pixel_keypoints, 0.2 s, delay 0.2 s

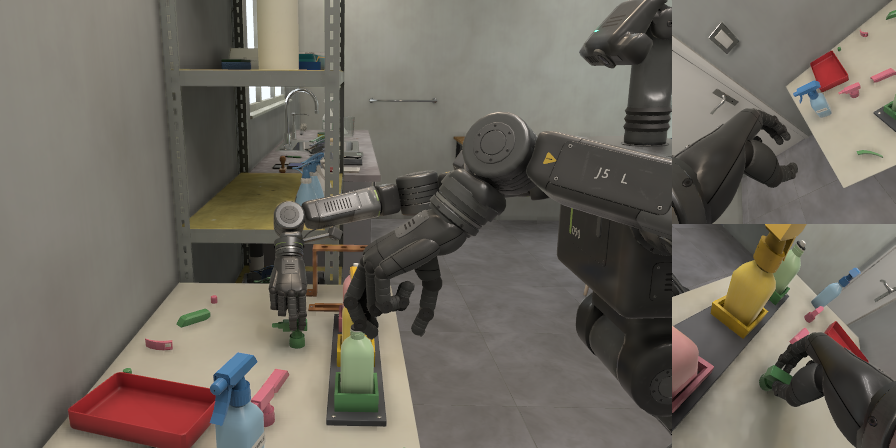R -82 207 1181, 0 97 26, 6 26 -96, 16, tips 15 30 124, 24 60 125, 6 61 125, -10 40 66, -21 39 59. L 67 113 631, -1 96 26, 100 1 -2, 37, tips 14 -21 124, 23 -72 125, 7 -73 126, -10 -40 66, -21 -39 60. Base. Camera 564, 0 -97 -26

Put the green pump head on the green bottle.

R460566500461642494460648507t502517495i498492497m499493498r500500495l501500496 L561494500t500500500i500500500m500501500r500500500l500500500 B500500500
